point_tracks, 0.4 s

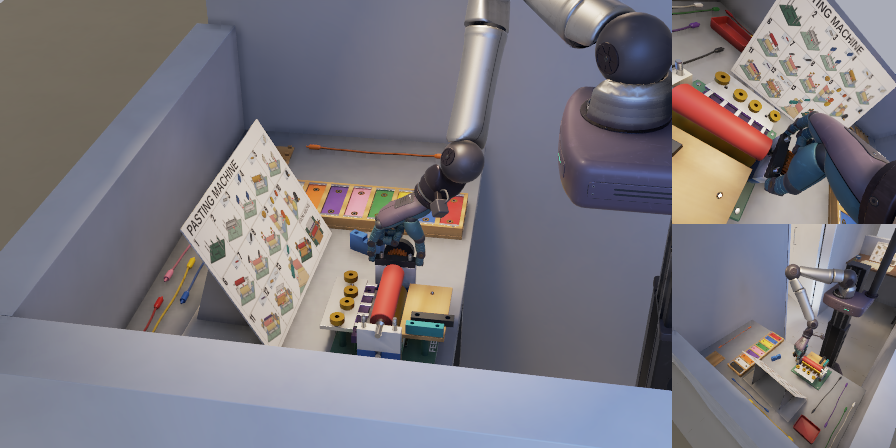R 112 62 1818, 3 84 54, -98 -9 18, 49, tips 15 3 125, 15 91 126, 6 44 74, -10 40 65, -21 39 59. Base. Camera 1156, -3 -84 -54
0: (395.4, 201.7, 1.753)
1: (413.2, 258.0, 1.812)
2: (376.5, 254.6, 1.825)
3: (0.015, 0.003, 0.125)
4: (0.015, 0.091, 0.126)
5: (0.006, 0.044, 0.074)
6: (-0.010, 0.040, 0.065)
7: (-0.021, 0.039, 0.059)
base: (0.000, 0.000, 0.000)

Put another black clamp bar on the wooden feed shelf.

0: (395.2, 187.2, 1.736)
1: (408.8, 244.1, 1.796)
2: (380.5, 241.5, 1.806)
3: (0.016, 0.024, 0.124)
4: (0.016, 0.070, 0.125)
5: (0.006, 0.044, 0.068)
6: (-0.010, 0.040, 0.060)
7: (-0.020, 0.039, 0.055)
